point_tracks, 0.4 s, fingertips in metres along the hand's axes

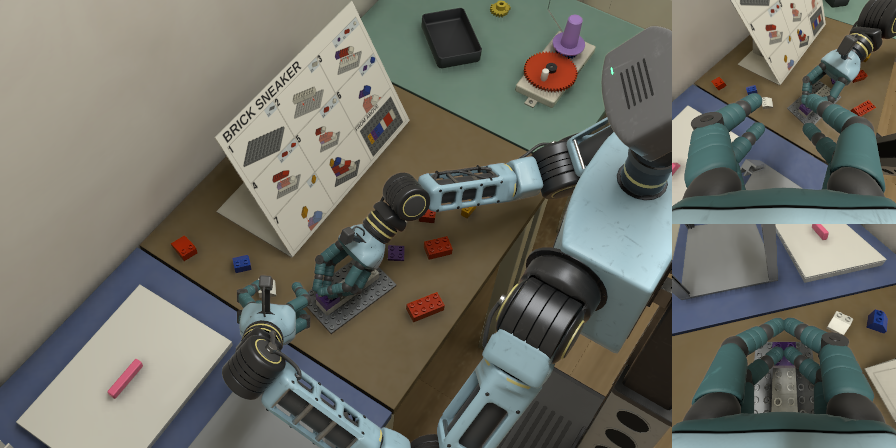R -18 116 1577, -64 75 19, -63 -65 43, 0, tips 19 -6 131, 19 6 131, -19 7 131, -19 -8 131. L -95 119 1413, 9 -36 93, 100 6 -7, 44, tips 19 30 131, 19 -30 131, -19 -31 131, -19 30 131. Base. Camera 1446, -2 -56 -83
0: (368.3, 238.2, 1.554)
1: (328.7, 291.4, 1.572)
2: (321.8, 283.8, 1.581)
3 thumb: (0.019, -0.006, 0.131)
4 index: (0.019, 0.006, 0.131)
5 middle: (-0.019, 0.007, 0.131)
6 ring: (-0.019, -0.008, 0.131)
10: (264.5, 331.9, 1.301)
11: (296.2, 297.9, 1.411)
12: (256.7, 295.3, 1.415)
13 thumb: (0.019, 0.030, 0.131)
14 index: (0.019, -0.030, 0.131)
15 middle: (-0.019, -0.031, 0.131)
16 ring: (-0.019, 0.030, 0.131)
base: (0.000, 0.000, 0.000)

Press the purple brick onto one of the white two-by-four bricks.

0: (368.2, 230.9, 1.542)
1: (329.4, 285.4, 1.560)
2: (322.2, 277.9, 1.568)
3 thumb: (0.019, -0.010, 0.131)
4 index: (0.019, 0.008, 0.130)
5 middle: (-0.019, 0.009, 0.131)
6 ring: (-0.019, -0.011, 0.131)
10: (263.3, 332.1, 1.302)
11: (295.1, 298.2, 1.412)
12: (255.5, 295.6, 1.416)
14 index: (0.019, -0.031, 0.131)
15 middle: (-0.019, -0.030, 0.131)
